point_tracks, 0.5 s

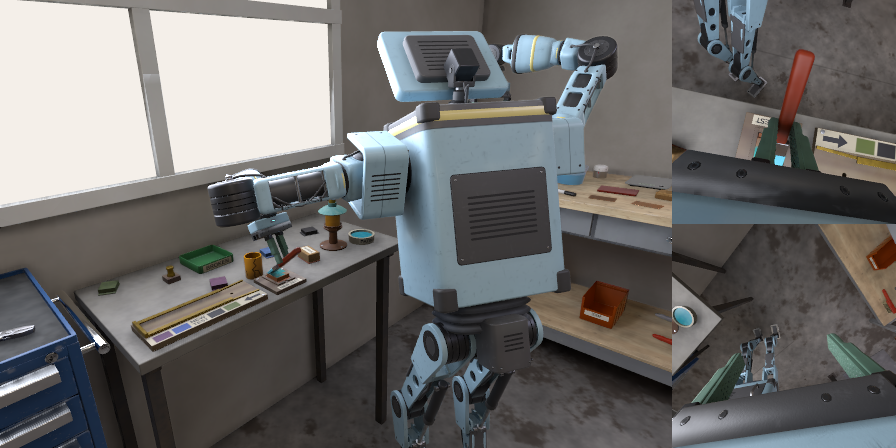R 530 -362 1470, 2 94 34, 97 -11 24, 110. L -150 96 1195, 37 93 -3, -71 26 -66, 17. Base. Camera 584, -3 -94 -34
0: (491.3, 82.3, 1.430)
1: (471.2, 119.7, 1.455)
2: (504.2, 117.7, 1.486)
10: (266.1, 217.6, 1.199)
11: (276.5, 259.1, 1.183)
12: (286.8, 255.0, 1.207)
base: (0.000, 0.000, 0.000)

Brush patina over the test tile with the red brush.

0: (491.4, 82.2, 1.429)
1: (471.2, 119.6, 1.455)
2: (504.2, 117.7, 1.485)
10: (271.2, 220.1, 1.183)
11: (283.3, 261.6, 1.169)
12: (291.1, 258.4, 1.187)
